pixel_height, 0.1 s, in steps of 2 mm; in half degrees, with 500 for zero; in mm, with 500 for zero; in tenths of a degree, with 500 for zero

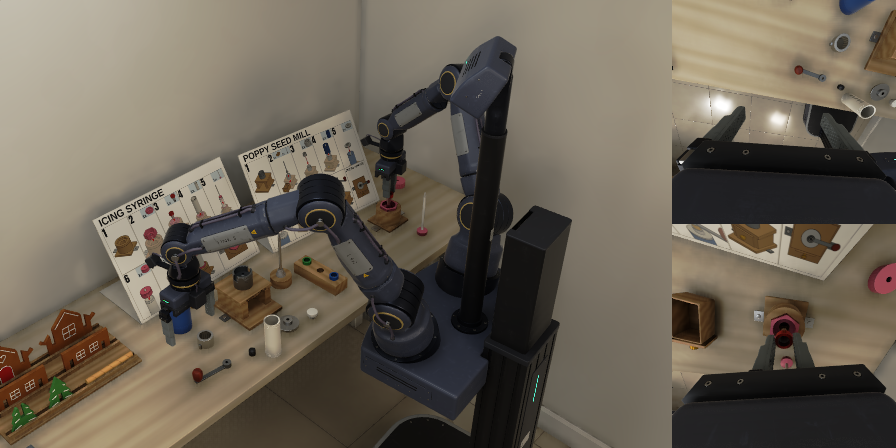R 166 1411 2088, 0 100 0, 50 0 87, 25. L -314 1280 1365, 0 100 0, 60 0 80, 110. Base. Camera 2322, 0 59 81, 100 -1 0

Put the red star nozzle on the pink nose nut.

R388195446500500500475 L190323521 B500500500
